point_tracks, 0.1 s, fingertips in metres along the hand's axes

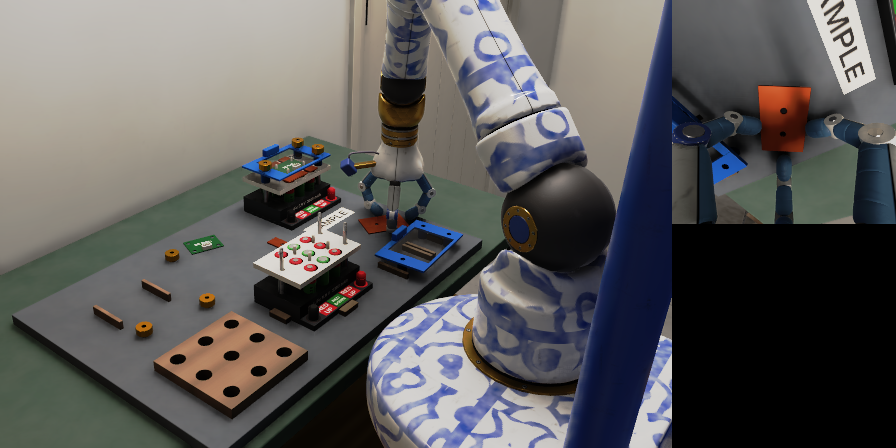R 100 -5 1272, -2 88 47, 15 -46 87, 49, tips 0 -35 136, 28 18 134, -25 15 133. Base. Camera 630, 2 -88 -48
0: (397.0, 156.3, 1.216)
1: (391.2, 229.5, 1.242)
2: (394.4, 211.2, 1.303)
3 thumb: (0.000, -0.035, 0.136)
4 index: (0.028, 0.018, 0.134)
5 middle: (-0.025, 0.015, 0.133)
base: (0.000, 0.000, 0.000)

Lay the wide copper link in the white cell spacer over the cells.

0: (396.8, 157.4, 1.217)
1: (391.5, 228.1, 1.251)
2: (394.0, 214.1, 1.297)
3 thumb: (0.000, -0.029, 0.134)
4 index: (0.021, 0.012, 0.130)
5 middle: (-0.021, 0.012, 0.130)
